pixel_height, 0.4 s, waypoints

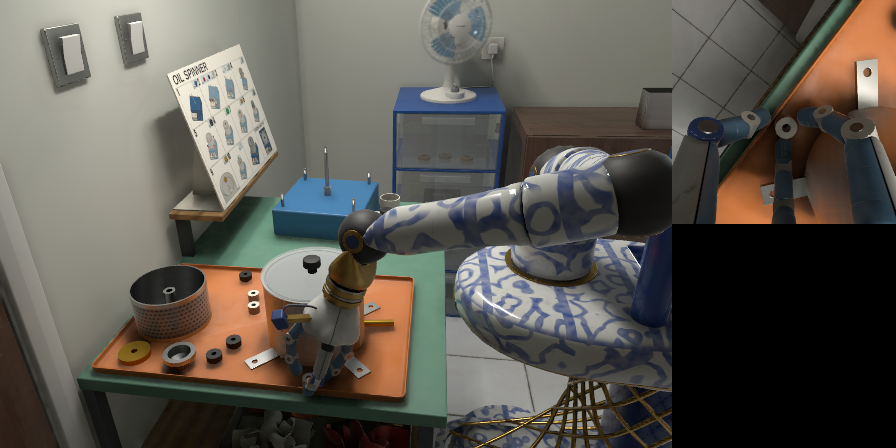R -61 569 627, -35 94 -4, 1 5 100, 31, tips 0 -24 146, 21 12 146, -20 11 146. Base. Camera 594, -2 44 90, 100 4 0

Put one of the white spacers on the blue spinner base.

R309374025499500500490t500506500i495497500m504498500 B500500500
